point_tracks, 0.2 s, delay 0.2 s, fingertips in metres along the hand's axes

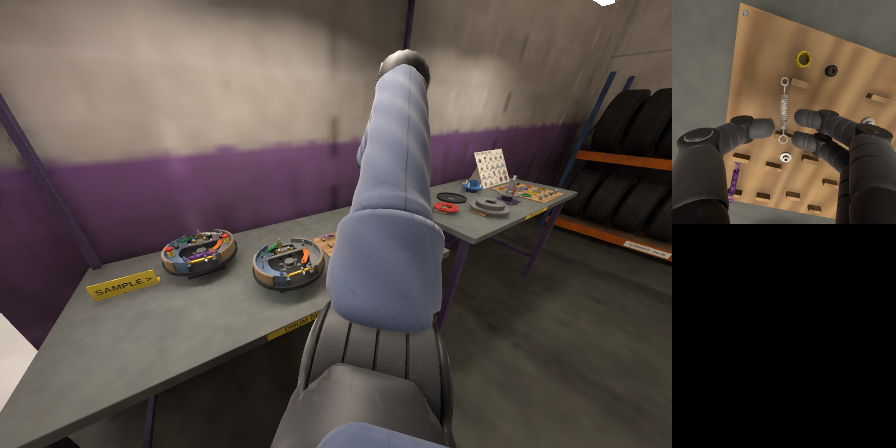R 150 4 1139, 0 89 46, 68 33 -65, 20, tips 0 -22 159, 15 21 160, -15 21 160. Base. Head -76 27. Camera 576, 0 -89 -46
0: (366.0, 201.8, 1.084)
1: (361.5, 222.5, 1.152)
2: (367.6, 225.2, 1.126)
3 thumb: (0.000, -0.022, 0.159)
4 index: (0.015, 0.021, 0.160)
5 middle: (-0.015, 0.021, 0.160)
base: (0.000, 0.000, 0.000)
head: (-1.324, 0.468)

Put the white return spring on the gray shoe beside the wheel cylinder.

0: (366.5, 203.1, 1.091)
1: (361.3, 223.9, 1.155)
2: (367.4, 226.6, 1.130)
